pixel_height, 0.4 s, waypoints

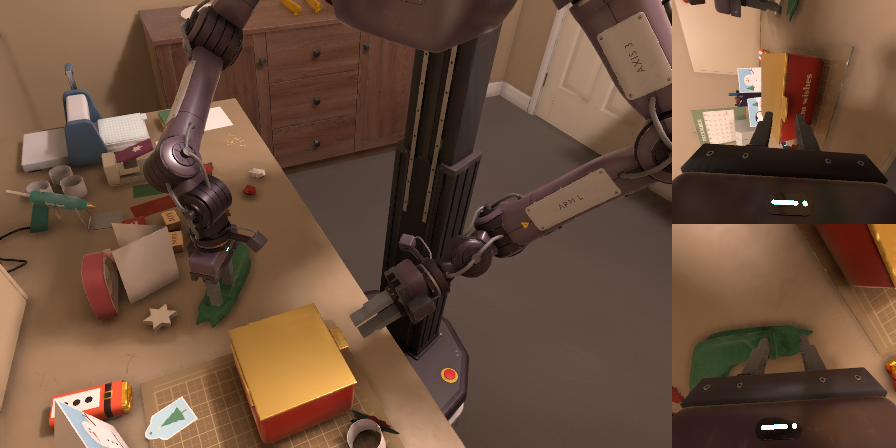R -201 691 639, 0 100 0, -21 0 -98, 44. L 58 645 524, -83 40 -38, 37 91 16, 32. Base. Camera 747, 1 64 77, 100 -2 0

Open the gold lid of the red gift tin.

R221298024500503500501 L341333091500499500500
